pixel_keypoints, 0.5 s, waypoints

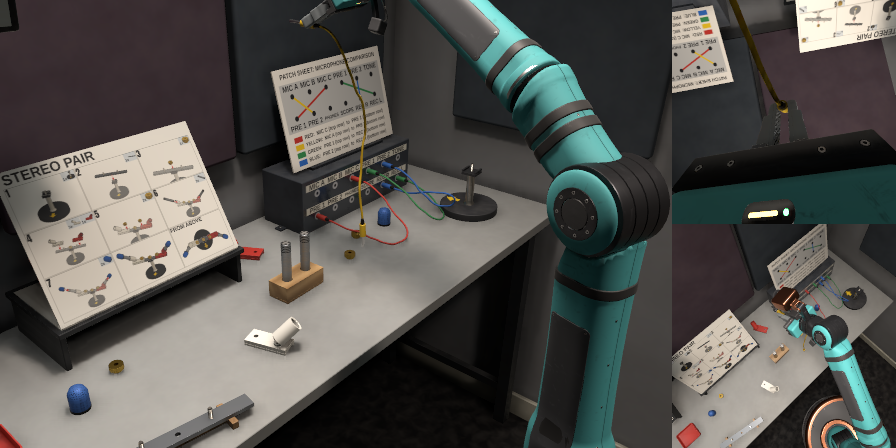R -45 -388 1240, -70 29 65, -55 37 -75, 12. Base. Camera 790, 0 -90 -45

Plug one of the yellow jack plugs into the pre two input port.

R539206575494250557490252564 B500500500
